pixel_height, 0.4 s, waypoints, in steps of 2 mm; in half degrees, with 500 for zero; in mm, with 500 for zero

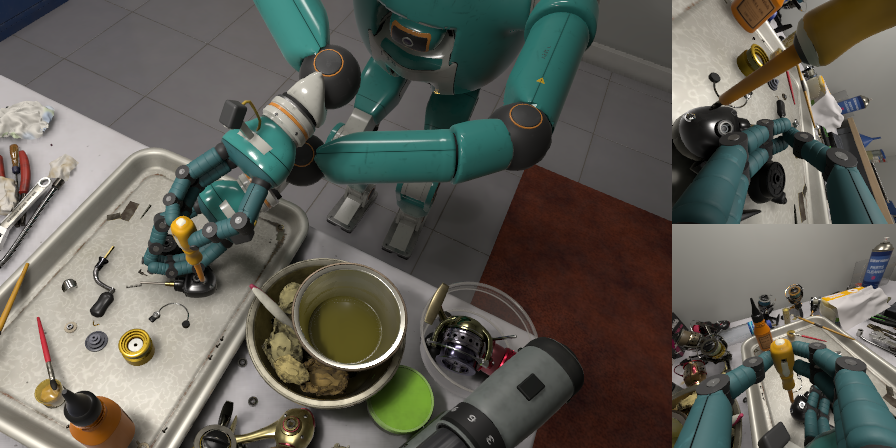R -117 472 322, -63 38 -68, -71 8 70, 17, tips 0 -18 145, 12 15 146, -12 16 146. L -181 593 349, -78 35 -51, -54 -80 27, 0, tips 0 7 145, 12 -1 145, -12 -2 146. Camera 1375, 8 81 58, 100 -9 0

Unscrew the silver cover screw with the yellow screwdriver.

R191227451500530500485t500516494i500487495m500488496 L156262389500500501500t500498499i500498500
